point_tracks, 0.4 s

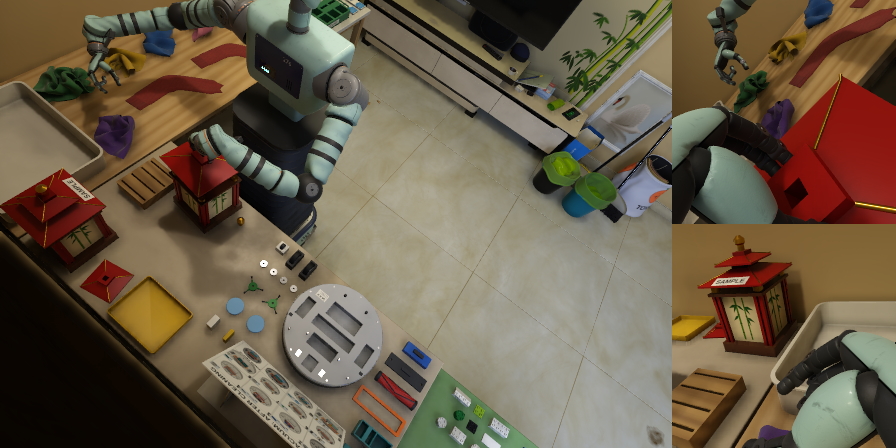R -784 -478 1381, 52 76 39, -56 65 -51, 27, tips 13 12 104, 13 67 105, 5 37 62. L -413 -218 1226, -20 43 88, 68 71 -19, 47, tips 15 -6 104, 17 -66 106, 3 -66 106. Base. Camera 1320, 22 -48 -85
0: (83.6, 54.1, 1.334)
1: (115.8, 82.7, 1.393)
2: (104.5, 89.0, 1.369)
3: (0.013, 0.012, 0.104)
4: (0.013, 0.067, 0.105)
5: (0.005, 0.037, 0.062)
10: (197.7, 127.7, 1.121)
11: (208.4, 159.9, 1.220)
12: (195.0, 145.3, 1.233)
13: (0.015, -0.006, 0.104)
14: (0.017, -0.066, 0.106)
15: (0.003, -0.066, 0.106)
base: (0.000, 0.000, 0.000)

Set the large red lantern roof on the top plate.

0: (83.5, 54.1, 1.334)
1: (115.9, 82.6, 1.393)
2: (104.4, 89.1, 1.369)
10: (198.4, 130.1, 1.130)
11: (207.5, 160.2, 1.231)
12: (197.1, 149.0, 1.241)
13: (0.016, -0.019, 0.104)
14: (0.017, -0.057, 0.105)
15: (0.004, -0.060, 0.105)
